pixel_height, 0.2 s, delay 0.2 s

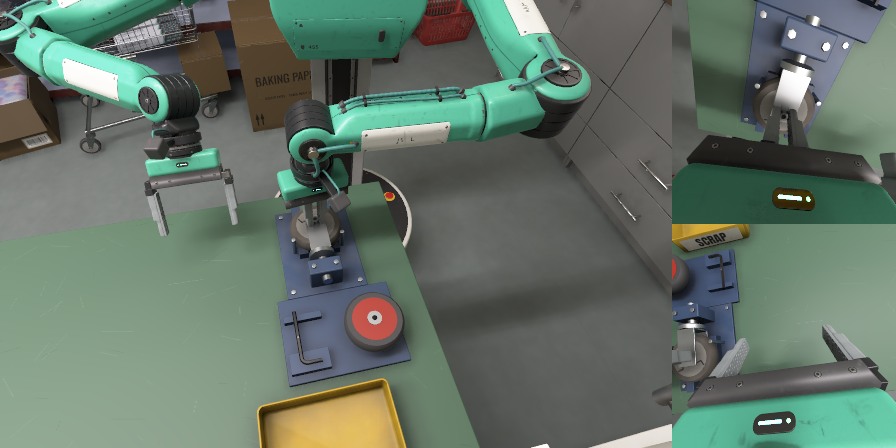R -235 560 419, 12 82 -56, -98 0 -21, 110. L -35 598 459, 0 100 0, -95 0 -32, 12. Base. Camera 673, 0 80 60, 100 -1 0

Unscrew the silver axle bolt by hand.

R198222113500500500501 L313216076500397500488 B500500500
